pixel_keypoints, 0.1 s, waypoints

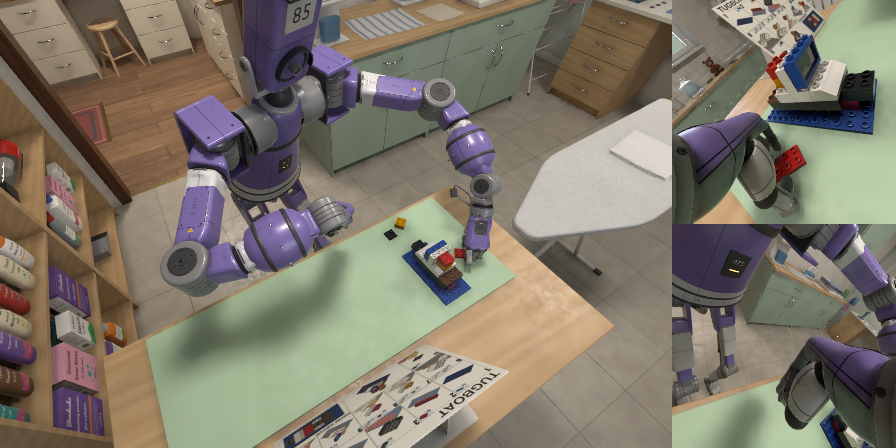R 2 20 910, 3 61 79, 30 -76 58, 0, tips 22 44 81, 17 48 125, 6 43 74, -10 40 66. L 393 93 1005, 3 61 79, 15 -78 60, 26, tips 16 -18 107, 16 -76 107, 6 -44 74, -10 -40 66. Base. Camera 1729, -3 -62 -79

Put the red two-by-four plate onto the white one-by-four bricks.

R498467500t500501500i500501501m500500500r500501501 L637511506625534508626557503t501500500i500500500m500501500r501500500 B500500500
